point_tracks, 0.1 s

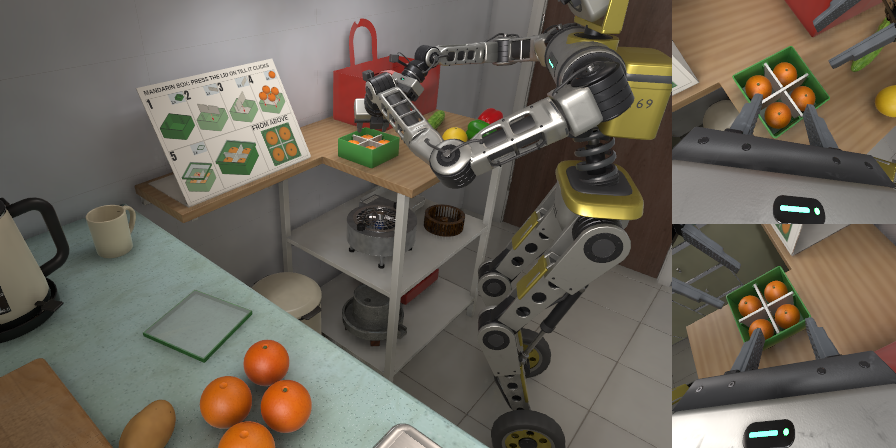R 146 -336 1494, -61 79 5, -51 -44 74, 58. L 100 -272 1389, -4 26 96, 100 -2 4, 58. Base. Camera 632, 0 -86 -51
0: (408.3, 79.3, 1.488)
1: (391.4, 115.0, 1.465)
2: (376.2, 107.8, 1.523)
10: (375.6, 104.7, 1.273)
11: (384.6, 125.6, 1.390)
12: (356.9, 126.1, 1.387)
base: (0.000, 0.000, 0.000)

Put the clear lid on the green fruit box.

10: (375.7, 104.8, 1.273)
11: (384.6, 125.7, 1.391)
12: (356.9, 126.1, 1.387)
base: (0.000, 0.000, 0.005)
